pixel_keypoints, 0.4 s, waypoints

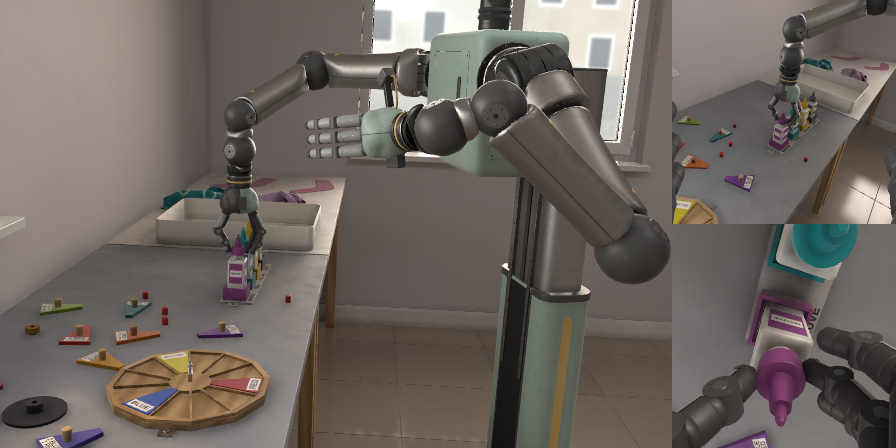R -236 53 1697, -4 97 23, 95 -4 31, 26, tips 0 -25 145, 23 29 146, 0 18 150, -23 29 147. L 29 -145 1155, -50 -6 86, 86 -12 49, 126, tips 0 76 145, 23 -74 147, 0 -74 147, -23 -74 147. Base. Camera 585, 4 -97 -23

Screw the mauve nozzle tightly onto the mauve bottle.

R403461498397530507407534489t500512496i500499500m500484495r500500500 L558363500552365500478373500 B500500500
